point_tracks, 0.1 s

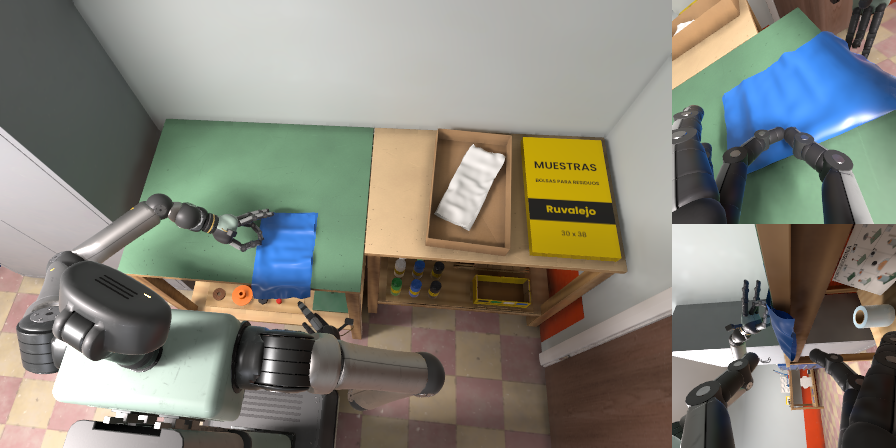R -97 262 1391, -63 -68 36, 7 42 91, 59, tips 0 -39 145, 23 103 129, 0 37 147, -23 102 129. L -246 49 1440, 80 31 50, -39 92 5, 0, tips 0 9 145, 23 -91 138, 0 -6 146, -23 -91 138. Base. Camera 2150, -6 -43 -90
0: (327.9, 339.5, 1.347)
1: (301.3, 305.7, 1.355)
2: (304.8, 312.1, 1.427)
3: (0.000, -0.039, 0.145)
4: (0.023, 0.103, 0.129)
5: (0.000, 0.037, 0.147)
6: (-0.023, 0.102, 0.129)
10: (221.9, 226.7, 1.380)
11: (256.0, 241.3, 1.441)
12: (258.4, 235.5, 1.440)
13: (0.000, 0.009, 0.145)
14: (0.023, -0.091, 0.138)
15: (0.000, -0.006, 0.146)
16: (-0.023, -0.091, 0.138)
base: (0.000, 0.000, 0.000)

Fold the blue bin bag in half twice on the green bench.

0: (327.8, 339.5, 1.347)
1: (301.4, 305.7, 1.355)
2: (304.8, 312.1, 1.426)
4: (0.023, 0.102, 0.130)
5: (0.000, 0.038, 0.146)
6: (-0.023, 0.102, 0.130)
10: (223.4, 227.0, 1.381)
11: (257.4, 241.8, 1.442)
12: (259.7, 235.9, 1.442)
13: (0.000, 0.006, 0.143)
15: (0.000, -0.002, 0.145)
